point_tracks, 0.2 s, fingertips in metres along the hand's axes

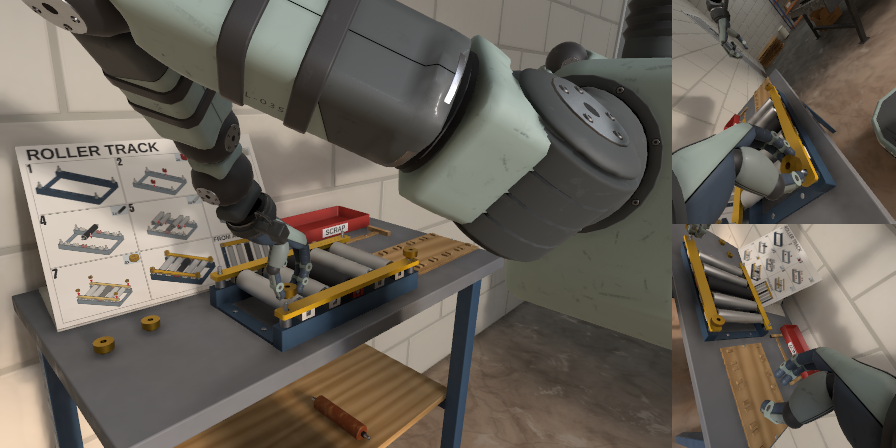R 277 -89 941, -3 96 29, -94 -12 32, 31, tips 13 18 104, 20 61 105, 6 61 105, -8 34 55. L -68 91 654, -2 95 30, -57 23 -78, 19, tips 13 -24 104, 20 -54 105, 5 -56 105, -8 -36 46. Base. Camera 375, 2 -96 -29
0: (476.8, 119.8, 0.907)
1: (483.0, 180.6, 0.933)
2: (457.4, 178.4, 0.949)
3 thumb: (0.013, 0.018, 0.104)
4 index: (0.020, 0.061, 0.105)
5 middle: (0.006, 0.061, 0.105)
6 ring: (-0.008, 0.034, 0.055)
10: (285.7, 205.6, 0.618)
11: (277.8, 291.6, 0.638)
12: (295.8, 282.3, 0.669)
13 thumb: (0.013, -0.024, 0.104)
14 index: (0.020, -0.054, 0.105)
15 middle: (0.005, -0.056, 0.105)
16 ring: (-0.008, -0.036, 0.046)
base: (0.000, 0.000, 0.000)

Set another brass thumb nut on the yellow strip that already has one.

0: (476.8, 119.7, 0.907)
1: (483.1, 180.6, 0.933)
2: (457.3, 178.4, 0.949)
3 thumb: (0.013, 0.017, 0.104)
10: (283.9, 209.2, 0.619)
11: (279.7, 293.1, 0.645)
12: (290.8, 287.3, 0.664)
13 thumb: (0.015, -0.044, 0.098)
14 index: (0.019, -0.046, 0.102)
15 middle: (0.005, -0.045, 0.101)
